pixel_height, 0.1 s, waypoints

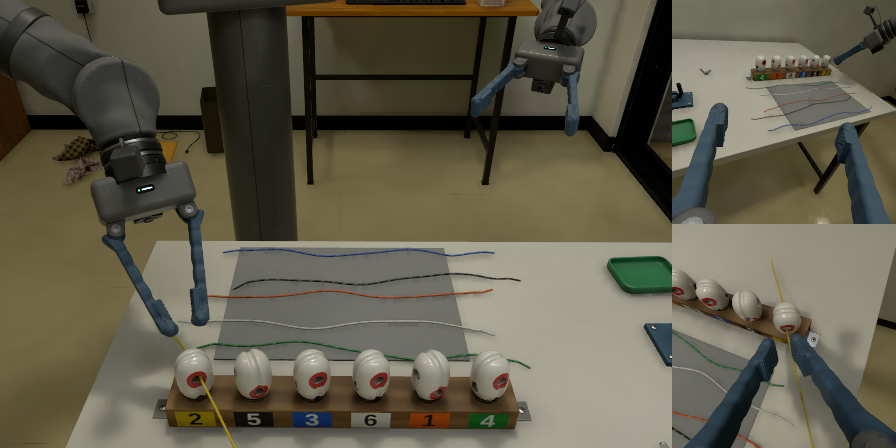R -163 433 445, 30 77 -57, -88 0 -47, 16. L 276 359 795, -46 27 -84, -88 0 48, 124. Camera 520, 0 57 82, 100 0 0

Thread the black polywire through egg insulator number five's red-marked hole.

R282281084499458497500 L523113161
